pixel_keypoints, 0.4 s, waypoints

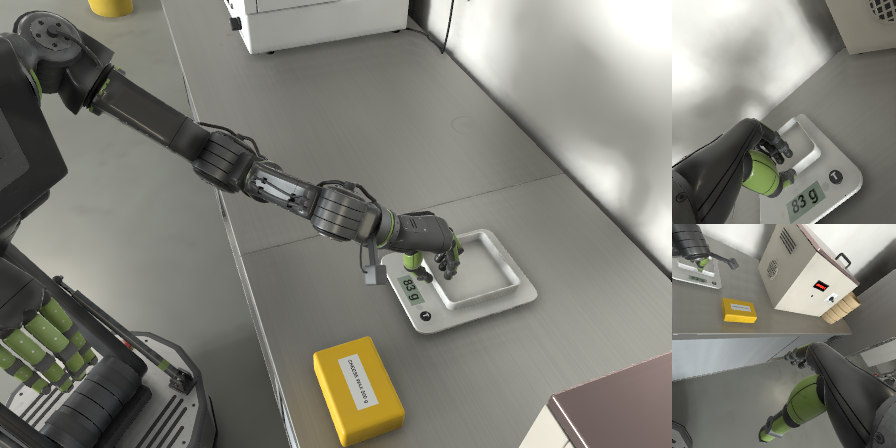R -310 122 574, -1 70 72, 90 31 -29, 96, tips 15 -12 123, 21 106 124, 4 106 125, -13 107 122, -28 104 102. L 163 78 874, 30 61 73, -93 36 8, 14, tips 15 -30 124, 22 -60 127, 4 -59 124, -13 -57 123, -29 -58 110. Camera 737, 0 -70 -72

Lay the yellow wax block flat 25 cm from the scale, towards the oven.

R156561501167640500248701500 L575489410554585424627544415t500542499i499455497m500454501r501454499l501457494
